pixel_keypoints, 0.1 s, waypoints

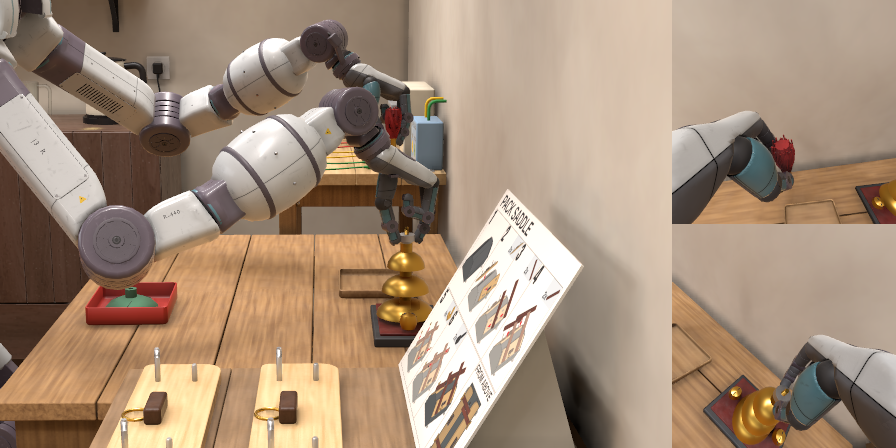R 126 17 1824, -1 97 23, 97 -5 23, 10, tips 21 37 153, 24 79 154, 9 55 80. L 113 -178 2125, 9 98 -19, -98 6 -20, 0, tips 22 -44 152, 24 -74 154, 9 -56 78. Base. Camera 590, 0 -98 -22

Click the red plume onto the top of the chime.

R571413501565512504576512497t501511497i500491498m500501499 L548287501551370501557369500t503480493i503519493m500500500 B500500500
